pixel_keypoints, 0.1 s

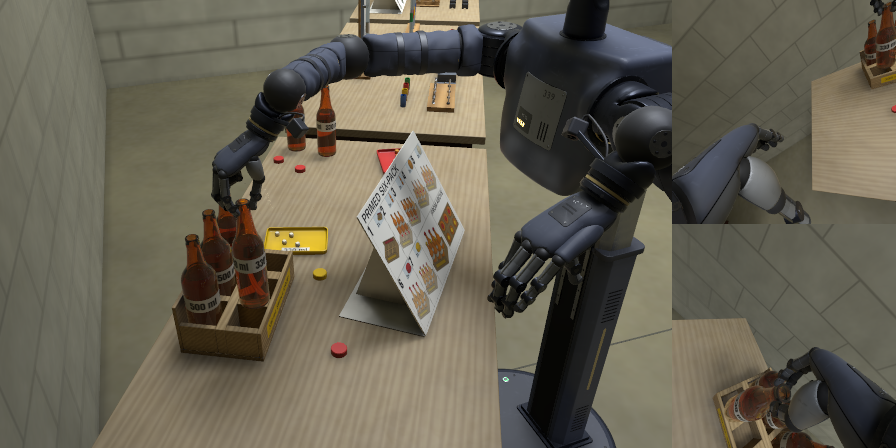R -171 -33 1130, 3 84 55, -90 26 -34, 17, tips 16 28 124, 24 61 126, 7 60 125, -10 43 56, -22 42 51. L 257 80 796, 2 84 54, 94 -20 27, 96, tips 15 12 123, 21 -106 124, 4 -106 125, -13 -107 122, -28 -104 102. Base. Camera 903, -2 -84 -54

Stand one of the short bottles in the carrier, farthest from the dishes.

R393390491406478489395482493t503523492i497487495m499489495r500500500l500500500 L715471501736576501660605501 B500500500
